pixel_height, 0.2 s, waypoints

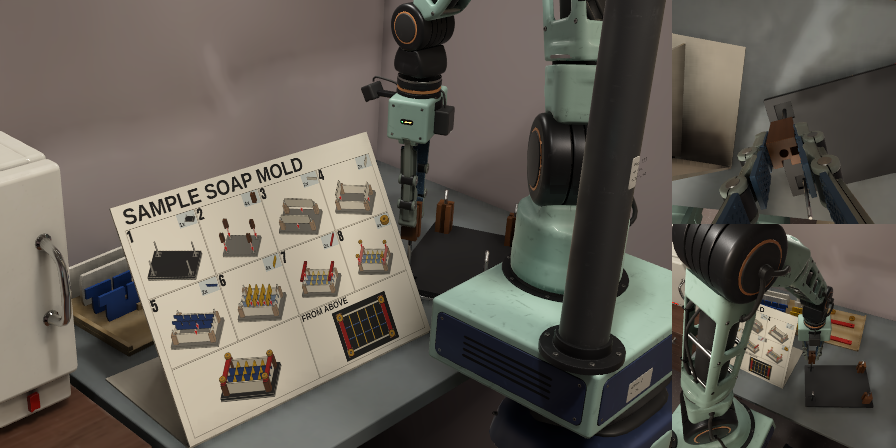R 134 658 1432, 1 100 0, 38 0 92, 23. Base. Camera 796, 1 43 90, 100 -3 0

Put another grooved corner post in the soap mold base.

R411210133500500500489 B500500500
